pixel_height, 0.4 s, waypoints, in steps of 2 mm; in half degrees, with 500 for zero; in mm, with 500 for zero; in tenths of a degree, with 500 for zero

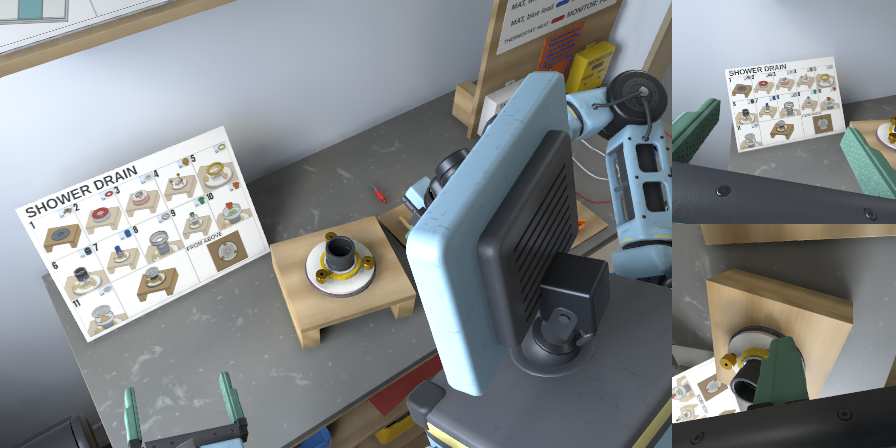R 138 884 731, -29 94 19, 64 34 -69, 0. L -211 730 343, -36 7 93, 90 29 32, 110. Base. Camera 1910, -1 76 65, 100 1 0

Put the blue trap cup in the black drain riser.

R476255482488462466500 L178390590500500500500 B500500500
